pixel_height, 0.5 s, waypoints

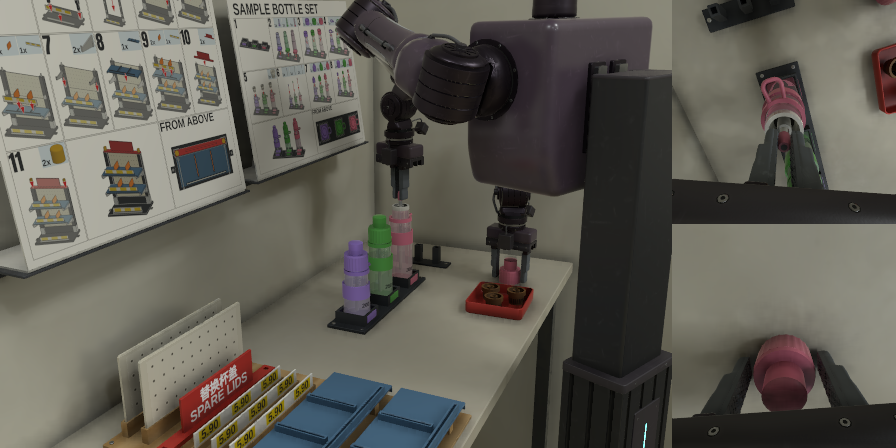R 409 615 1619, -1 100 0, 81 0 -58, 62. L 141 402 1612, 1 100 1, 66 0 -75, 11. Base. Camera 632, -1 28 96, 100 3 0

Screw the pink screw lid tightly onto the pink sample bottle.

R509274017500500500500 L399198218501500500498 B500500500
